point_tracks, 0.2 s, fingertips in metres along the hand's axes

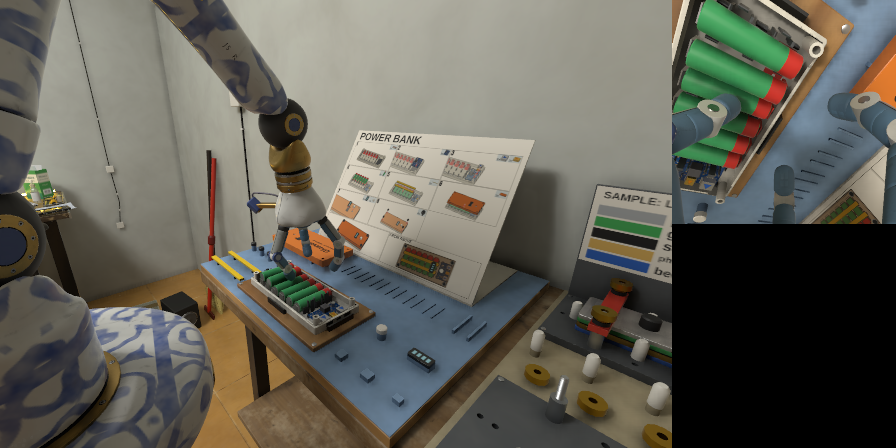R -48 71 603, 13 89 43, 74 -38 55, 73, tips 0 -44 146, 39 22 146, -39 23 146. Base. Camera 1184, -1 -94 -33
0: (297.7, 201.8, 0.551)
1: (288.7, 272.7, 0.577)
2: (328.2, 250.6, 0.629)
3 thumb: (0.000, -0.044, 0.146)
4 index: (0.039, 0.022, 0.146)
5 middle: (-0.039, 0.023, 0.146)
base: (0.000, 0.000, 0.000)

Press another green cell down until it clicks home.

0: (297.6, 201.8, 0.551)
1: (289.1, 272.8, 0.578)
2: (328.9, 249.9, 0.629)
3 thumb: (0.000, -0.046, 0.147)
